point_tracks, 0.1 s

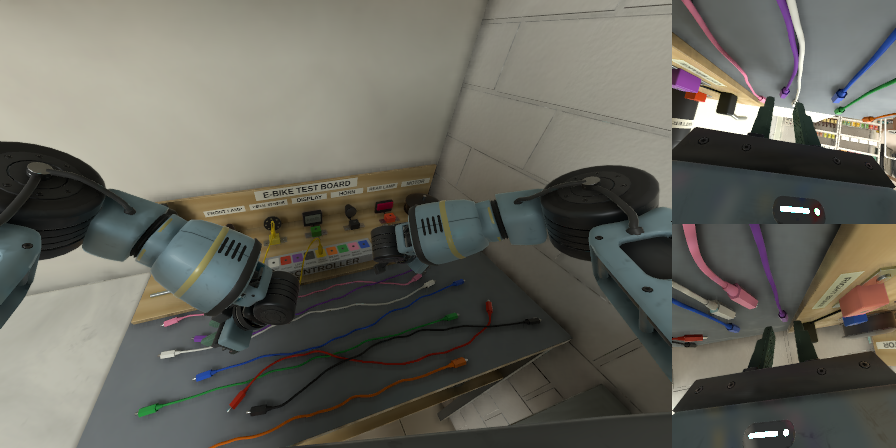R 257 95 639, 69 24 68, -47 -57 67, 27. L -263 230 478, -78 48 40, 0 64 -77, 27. Base. Head -4 40. Camera 523, 0 -77 -64
0: (405.2, 249.8, 0.557)
1: (431.6, 262.0, 0.623)
2: (419.3, 250.9, 0.655)
10: (246.2, 312.7, 0.430)
11: (206.8, 342.4, 0.460)
12: (216.1, 320.0, 0.496)
base: (0.000, 0.000, 0.000)
head: (-0.069, 0.697)

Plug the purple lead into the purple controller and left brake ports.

0: (405.1, 250.0, 0.558)
1: (431.5, 262.3, 0.624)
2: (419.2, 251.2, 0.656)
10: (246.2, 312.7, 0.430)
11: (206.9, 342.5, 0.460)
12: (216.1, 320.1, 0.497)
head: (-0.071, 0.695)
